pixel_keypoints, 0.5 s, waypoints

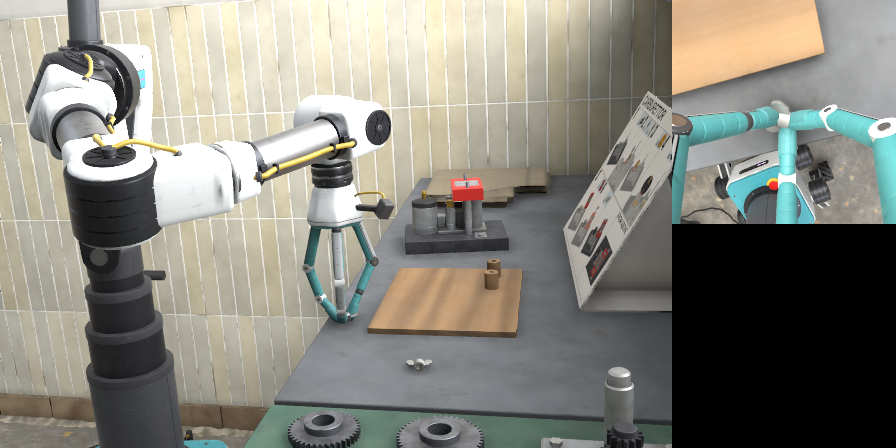R 12 137 1237, 8 96 27, -86 20 -47, 5, tips 0 -9 199, 5 6 198, -6 7 198. Base. Camera 468, -7 -96 -26

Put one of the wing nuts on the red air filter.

R509520498522632497511637498t500510497i496491497m506489496 B500500500
